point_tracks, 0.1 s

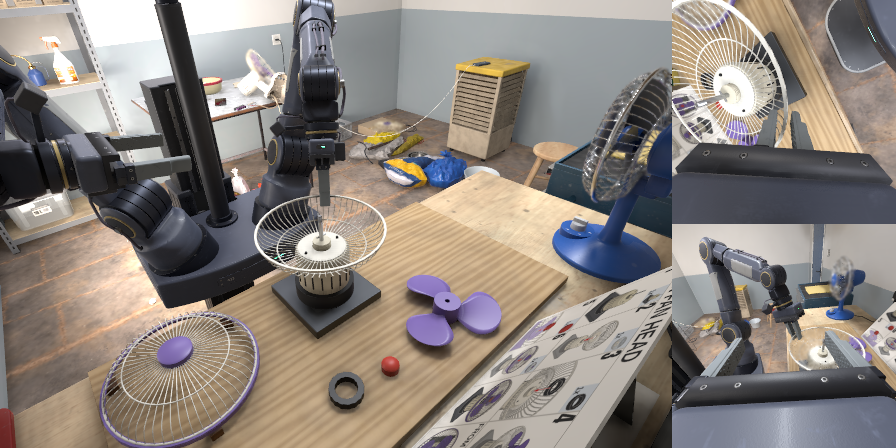R -253 -109 558, 77 -25 59, 63 42 -65, 110. L -22 -51 763, 5 97 22, 0 -22 97, 18. Base. Camera 565, -4 -83 -56
0: (71.3, 162.4, 0.487)
1: (152.6, 138.5, 0.600)
2: (182.2, 163.9, 0.515)
10: (321.0, 138.4, 0.736)
11: (324.4, 196.9, 0.781)
12: (323.9, 199.8, 0.744)
base: (0.000, 0.000, 0.000)

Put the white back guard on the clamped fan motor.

0: (71.3, 162.5, 0.487)
1: (152.6, 138.6, 0.600)
2: (182.2, 164.0, 0.515)
10: (320.9, 138.6, 0.736)
11: (324.3, 196.6, 0.787)
12: (323.7, 200.4, 0.739)
